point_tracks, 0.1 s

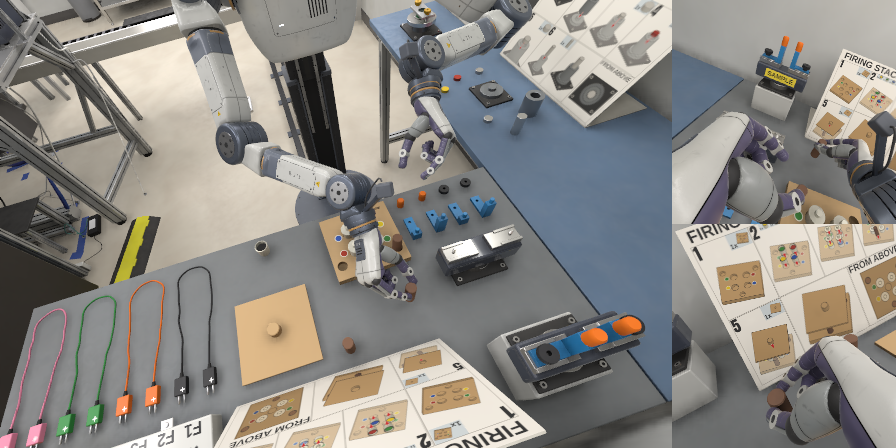R 140 125 589, 78 56 26, -43 79 -43, 9, tips 15 28 124, 16 61 125, 7 44 69, -9 41 61, -21 40 55. L 158 -113 609, -45 87 23, -75 -50 44, 21, tips 15 -22 124, 15 -72 126, 6 -43 74, -10 -40 66, -22 -39 59. Base. Camera 665, -13 -53 -84
0: (359.8, 254.2, 0.558)
1: (409.5, 281.0, 0.595)
2: (404.6, 294.2, 0.583)
3: (0.015, 0.028, 0.124)
4: (0.016, 0.061, 0.125)
5: (0.007, 0.044, 0.069)
6: (-0.009, 0.041, 0.061)
7: (-0.021, 0.040, 0.055)
10: (445.8, 109.7, 0.581)
11: (405.4, 162.3, 0.617)
12: (423.0, 170.9, 0.600)
13: (0.015, -0.022, 0.124)
14: (0.015, -0.072, 0.126)
15: (0.006, -0.043, 0.074)
16: (-0.010, -0.040, 0.066)
17: (-0.022, -0.039, 0.059)
base: (0.000, 0.000, 0.000)

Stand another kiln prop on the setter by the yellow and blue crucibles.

0: (345.5, 226.4, 0.573)
1: (393.9, 257.2, 0.607)
2: (390.1, 265.7, 0.598)
3: (0.015, 0.035, 0.123)
4: (0.016, 0.054, 0.124)
5: (0.007, 0.044, 0.066)
6: (-0.010, 0.042, 0.059)
7: (-0.021, 0.040, 0.054)
10: (445.6, 109.4, 0.582)
11: (405.2, 162.1, 0.618)
12: (422.9, 170.7, 0.600)
13: (0.015, -0.021, 0.124)
16: (-0.010, -0.040, 0.065)
17: (-0.022, -0.040, 0.059)
